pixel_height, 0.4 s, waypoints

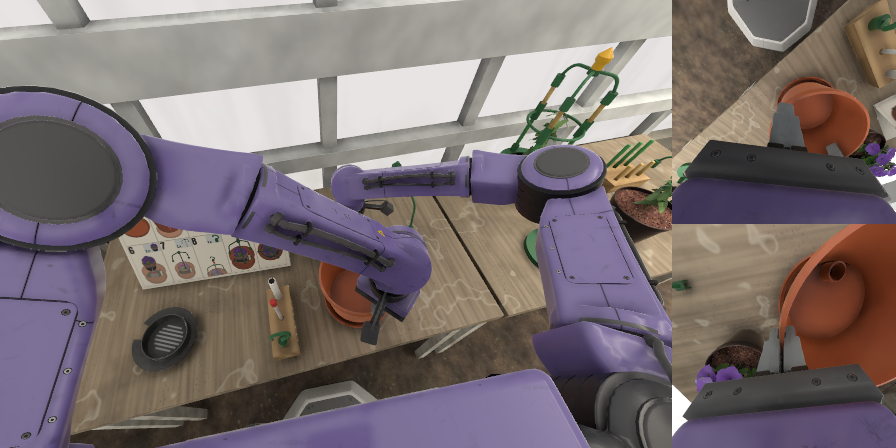R 34 618 378, 3 99 -11, 26 -11 -96, 8. L 86 540 182, 0 100 0, -81 0 59, 0. Base. Head -10 54. Camera 742, 0 81 59, 100 0 0

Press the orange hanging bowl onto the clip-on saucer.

R348249102500500500492 L374311153500500499500 B500500500
